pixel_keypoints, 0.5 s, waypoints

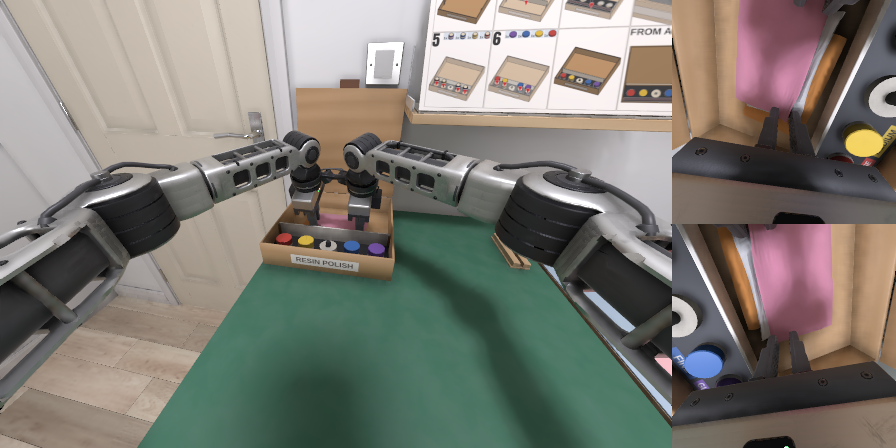R 63 2 584, 5 66 75, 18 -75 64, 16. L -57 -12 605, 6 65 75, -19 75 -63, 16. Base. Head 3 33. Camera 366, 0 -84 -55

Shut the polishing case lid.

R525419438523488442526470453 L468413438473480444478463454 B500500500 E500500
